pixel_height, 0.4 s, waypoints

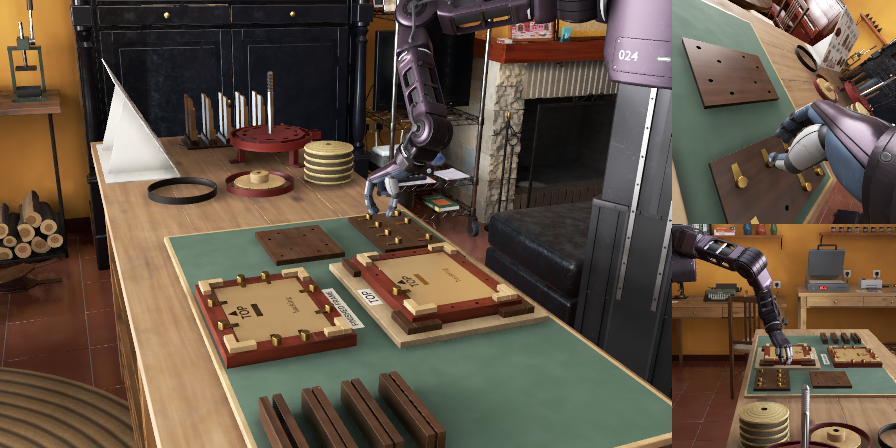R 103 487 1382, 0 100 0, -80 0 59, 22, tips 13 22 104, 20 57 106, 5 57 105, -8 34 55, -18 33 50. Base. Camera 568, 1 35 94, 100 -2 0

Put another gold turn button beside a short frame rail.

R378211055500508500501t500499500m500500500r500500500l500500500 B500500500
